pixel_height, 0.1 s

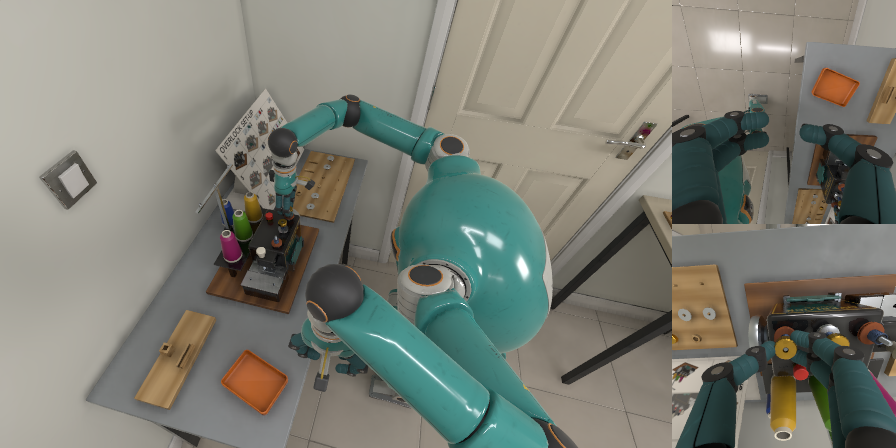R -114 734 708, 0 100 0, -24 0 -97, 14, tips 0 -16 145, 12 15 146, -12 14 146. L 10 605 213, -1 100 0, -97 -1 22, 30, tips 0 24 129, 12 -23 131, -12 -23 131. Base. Camera 918, 3 75 66, 100 -4 0

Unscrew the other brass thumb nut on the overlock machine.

R287207184500446499487t500525487i500480492m500481492 L328360313500500500499t500500500i500500500m500500500 B500500500
